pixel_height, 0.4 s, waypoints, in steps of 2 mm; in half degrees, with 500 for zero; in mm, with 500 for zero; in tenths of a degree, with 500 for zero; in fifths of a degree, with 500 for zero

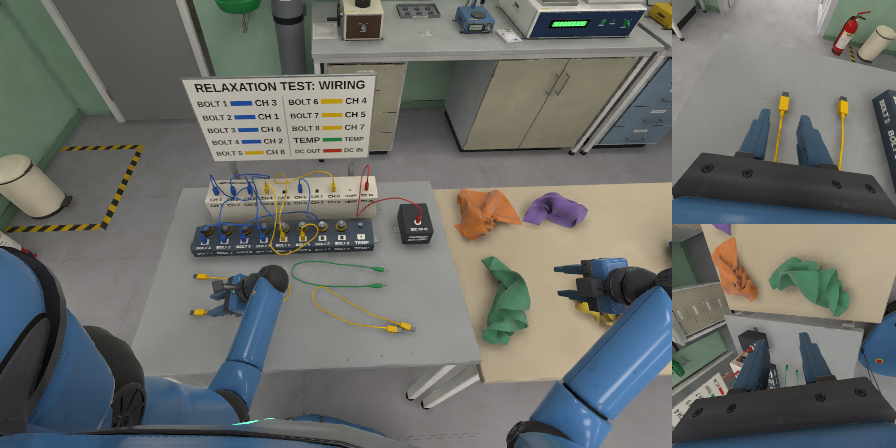R 489 630 313, -9 86 51, 10 51 -85, 40. L -329 846 349, -79 61 -3, -5 -2 100, 36. Base. Head 15 54. Camera 1755, 0 81 59, 100 0 0

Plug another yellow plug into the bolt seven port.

R565280563 L200310435498503504490 B500500500
